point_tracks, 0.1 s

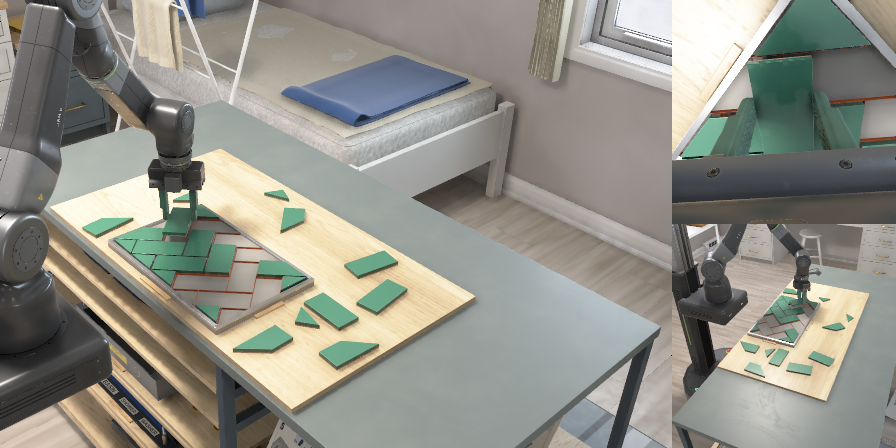R -338 -22 1761, -3 85 52, 100 5 -2, 49. Base. Camera 970, 3 -85 -52
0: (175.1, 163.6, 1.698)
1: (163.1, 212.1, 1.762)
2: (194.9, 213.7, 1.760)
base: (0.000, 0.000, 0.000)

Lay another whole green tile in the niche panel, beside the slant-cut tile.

0: (174.9, 164.6, 1.696)
1: (164.0, 213.4, 1.759)
2: (193.6, 214.7, 1.758)
